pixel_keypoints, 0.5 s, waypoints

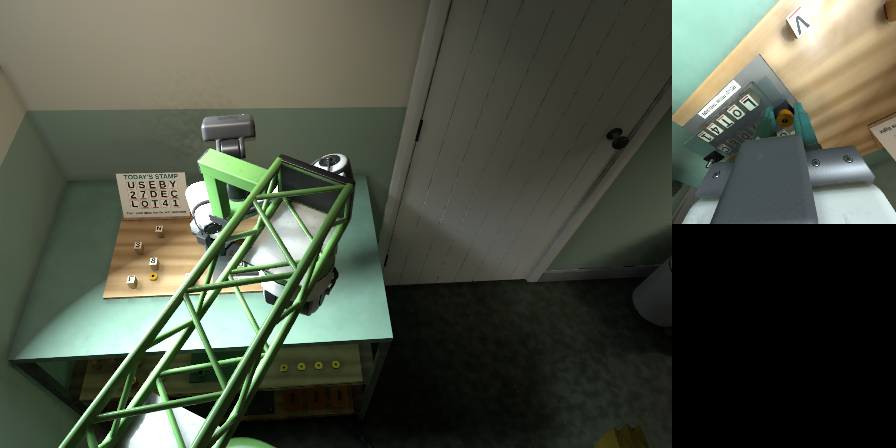R -356 72 1409, -6 61 79, -92 -33 19, 28. Base. Camera 1266, 6 -61 -79

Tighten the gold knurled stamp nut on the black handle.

R372495502378539498378525506 B500500500
